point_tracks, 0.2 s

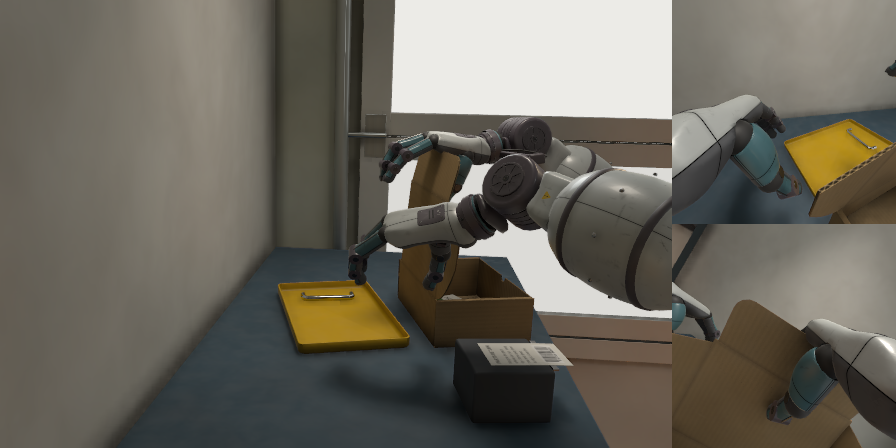R 139 -59 1216, -63 77 1, -74 -60 -31, 91, tips 20 2 153, 30 113 154, 6 113 154. L 95 79 1041, -19 71 68, 98 18 9, 90, tips 21 -2 153, 30 -113 155, 6 -113 155. Base. Camera 455, 2 -98 -22
0: (452.2, 140.7, 1.215)
1: (431.5, 209.5, 1.234)
2: (389.2, 172.3, 1.199)
3: (0.020, 0.002, 0.153)
4: (0.030, 0.113, 0.154)
5: (0.006, 0.113, 0.154)
10: (416.2, 218.9, 0.959)
11: (429.1, 279.2, 1.046)
12: (361.0, 266.7, 1.036)
13: (0.021, -0.002, 0.153)
14: (0.030, -0.113, 0.155)
15: (0.006, -0.113, 0.155)
base: (0.000, 0.000, 0.000)

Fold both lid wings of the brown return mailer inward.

0: (462.3, 150.4, 1.222)
1: (434.3, 216.2, 1.237)
2: (397.2, 174.7, 1.203)
3: (0.022, 0.003, 0.153)
10: (416.1, 218.7, 0.960)
11: (428.9, 279.0, 1.047)
12: (360.9, 266.5, 1.037)
13: (0.021, -0.003, 0.153)
14: (0.030, -0.113, 0.154)
